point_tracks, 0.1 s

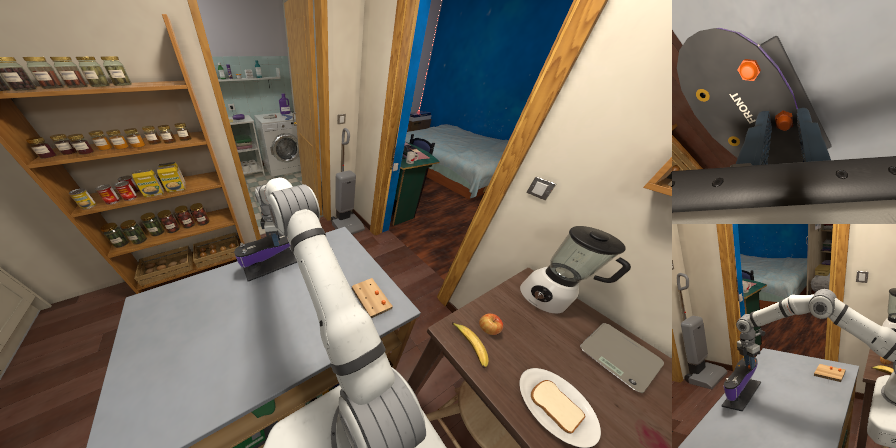R -253 71 957, 1 80 61, 12 60 -79, 25. Base. Camera 791, 0 -79 -61
0: (270.8, 216.7, 0.884)
1: (276.3, 236.1, 0.975)
2: (275.4, 243.0, 0.939)
base: (0.000, 0.000, 0.000)

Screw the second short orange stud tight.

0: (270.7, 216.6, 0.884)
1: (273.6, 236.6, 0.971)
2: (278.1, 242.2, 0.942)
